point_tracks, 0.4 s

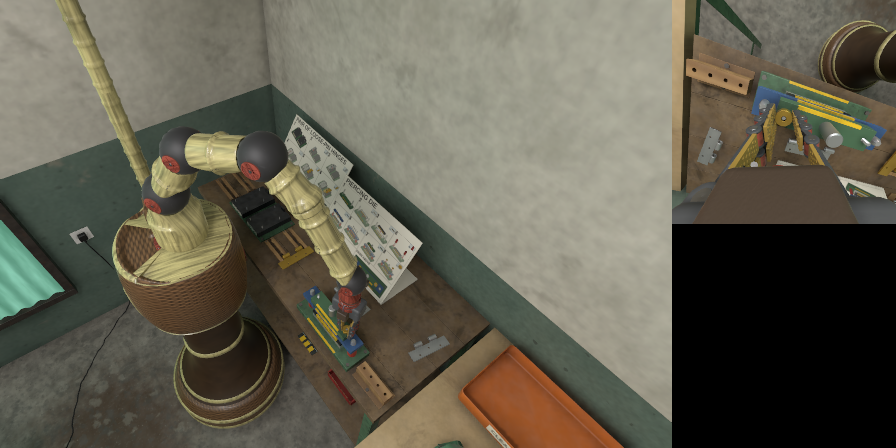R 35 332 1304, -3 65 76, -85 -41 33, 26. Base. Camera 2173, 3 -65 -76
0: (347.8, 308.4, 1.214)
1: (352.1, 330.6, 1.297)
2: (339.7, 323.4, 1.312)
base: (0.000, 0.000, 0.000)

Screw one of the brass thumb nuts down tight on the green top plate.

0: (347.8, 308.5, 1.213)
1: (348.4, 328.8, 1.301)
2: (343.2, 325.4, 1.308)
